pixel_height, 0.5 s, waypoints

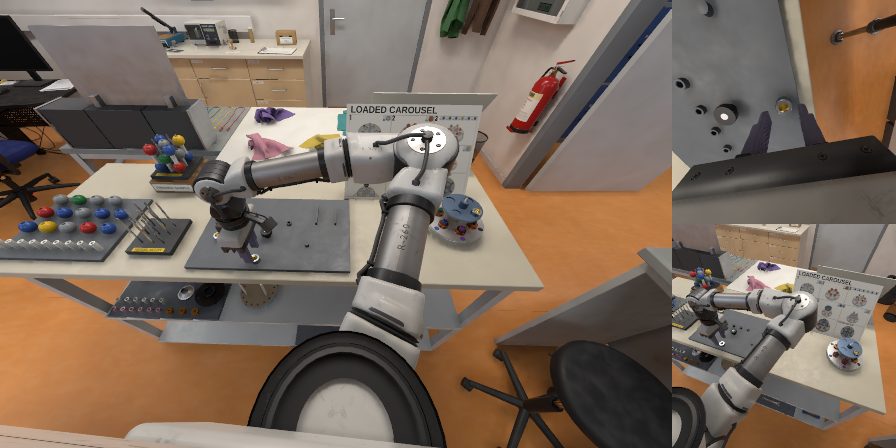R -220 485 331, 0 100 0, -5 0 -100, 38. Base. Camera 543, 0 75 66, 100 0 0

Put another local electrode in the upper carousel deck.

R253256031 B500500500
